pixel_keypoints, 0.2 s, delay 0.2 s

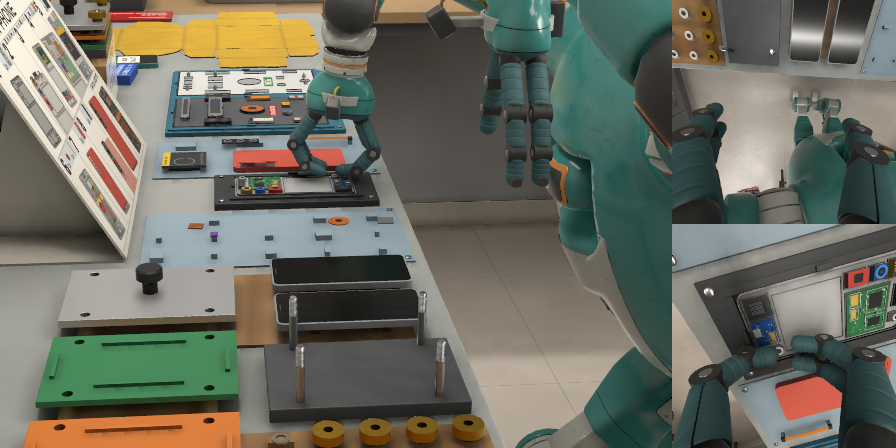R -7 -66 1533, -11 92 38, -99 -14 5, 12, tips 0 -14 129, 12 15 131, -12 15 131. L 161 -76 1049, -1 92 38, -11 -38 92, 126, tips 0 75 145, 12 -74 147, -12 -74 147. Base. Camera 526, 1 -93 -38

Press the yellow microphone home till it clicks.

R498285487508417488470409489t500480510i500500500m500499499 L677189501650344501688417501 B500500500
